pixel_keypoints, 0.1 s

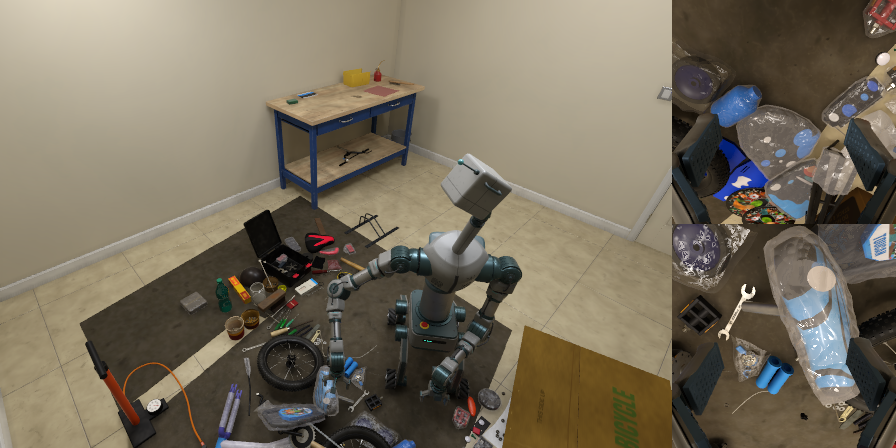R 2 791 1787, -1 80 59, -99 -9 11, 96. L 454 830 1709, -1 80 59, 99 9 -11, 96. Base. Camera 1966, 2 -80 -59

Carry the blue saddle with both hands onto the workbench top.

R500719500 L600742500
